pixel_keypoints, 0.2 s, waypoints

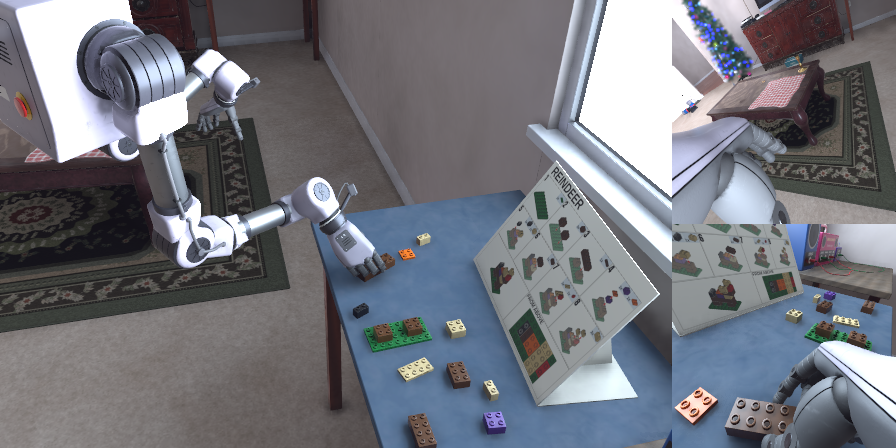R 90 96 1398, 41 54 73, 47 56 -68, 18, tips 15 21 125, 22 64 126, 5 44 74, -11 40 66, -27 37 59. L -317 -271 1735, 10 74 66, 76 37 -53, 96, tips 15 12 123, 26 -105 124, 5 -106 125, -16 -106 122, -40 -102 103. Base. Camera 1664, -2 -81 -59

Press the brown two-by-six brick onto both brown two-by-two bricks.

R518517498535553495540562502t501510498i499490497m500500499r500500499l500501500 B500500500
